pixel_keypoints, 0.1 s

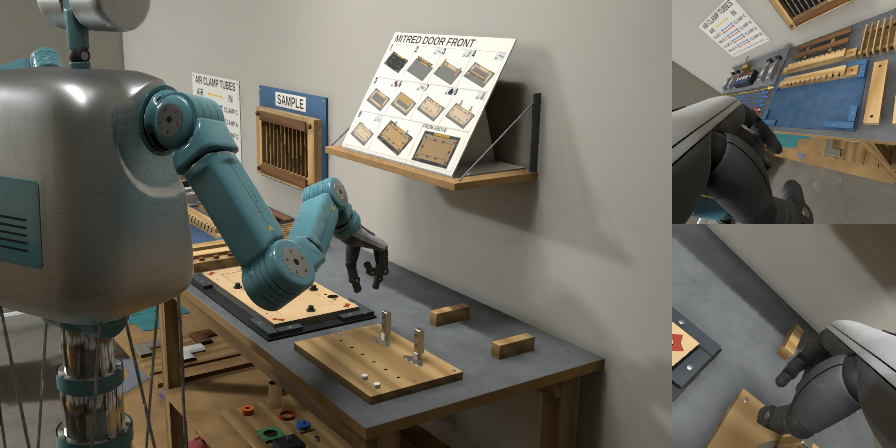R 63 122 1747, 0 97 26, 87 -13 48, 15, tips 15 26 125, 15 68 126, 7 43 74. L -615 -190 2077, 0 97 25, -17 25 -95, 21, tips 16 -22 106, 17 -72 108, 7 -44 74. Base. Camera 656, 0 -97 -25

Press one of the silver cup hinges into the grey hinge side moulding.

R547515469540604469553601468t500500500i500500500m500500500 L242307500241384498251380502t500500500i500500500m500500500 B500500500
